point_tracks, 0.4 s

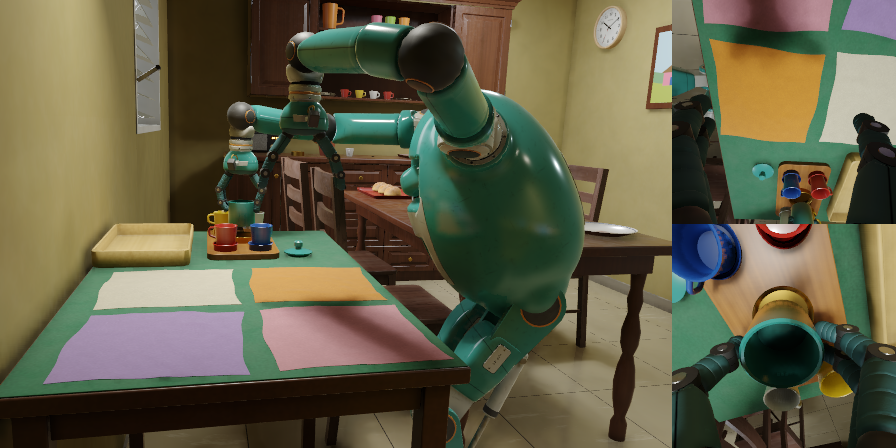R -252 -47 1459, -4 98 19, -99 -6 10, 62, tips 0 -43 146, 12 35 146, -12 37 147. L -64 -81 1045, -4 98 17, -97 0 -24, 126, tips 0 75 145, 12 -74 147, -12 -74 147. Base. Camera 1105, 4 -98 -17
0: (239.9, 159.8, 1.437)
1: (254.7, 206.2, 1.455)
2: (224.4, 204.4, 1.463)
3: (0.000, -0.043, 0.146)
4: (0.012, 0.035, 0.146)
5: (-0.012, 0.037, 0.147)
10: (303.3, 115.6, 1.024)
11: (262.7, 179.5, 1.027)
12: (338.8, 180.7, 1.062)
13: (0.000, 0.075, 0.145)
14: (0.012, -0.074, 0.147)
15: (-0.012, -0.074, 0.147)
base: (0.000, 0.000, 0.000)

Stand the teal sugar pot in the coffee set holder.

0: (239.8, 162.1, 1.438)
1: (251.9, 208.3, 1.457)
2: (227.2, 206.8, 1.464)
3: (0.000, -0.026, 0.143)
4: (0.012, 0.021, 0.143)
5: (-0.012, 0.022, 0.145)
10: (303.3, 115.6, 1.024)
11: (262.7, 179.4, 1.028)
12: (338.8, 180.7, 1.062)
